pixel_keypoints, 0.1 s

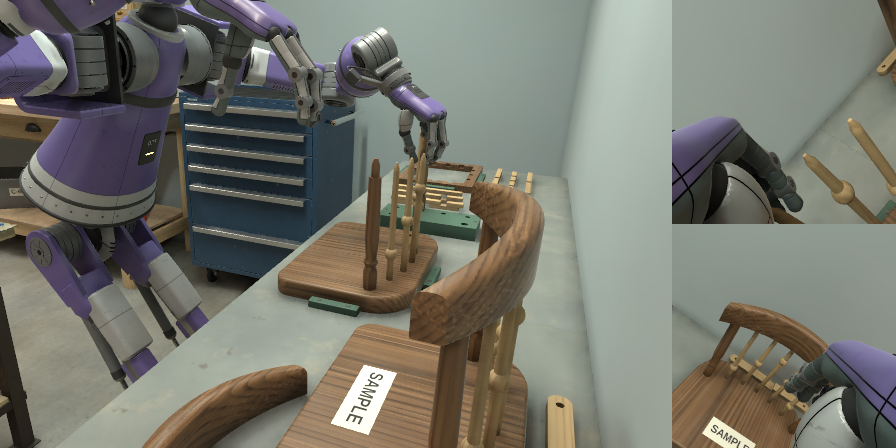R -80 -129 574, -2 94 34, 93 14 -33, 96, tips 15 -12 123, 21 106 124, 4 106 125, -13 107 122. L 165 -126 977, 8 93 36, -81 -15 57, 13, tips 14 -29 124, 24 -56 125, 6 -58 126, -10 -38 61. Base. Camera 448, 2 -94 -35

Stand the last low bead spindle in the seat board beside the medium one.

L584293494576389497597391491t501502500i500490500m500492499r500499503
